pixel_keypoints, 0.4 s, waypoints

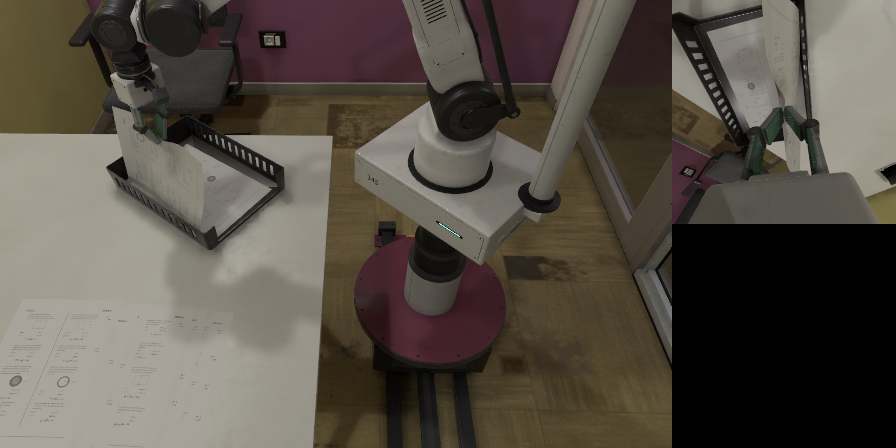R -373 -183 1071, 1 66 75, -62 59 -51, 3. Base. Camera 1623, -2 -66 -75

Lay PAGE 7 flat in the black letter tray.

R362307620370374602365378604 B500500500
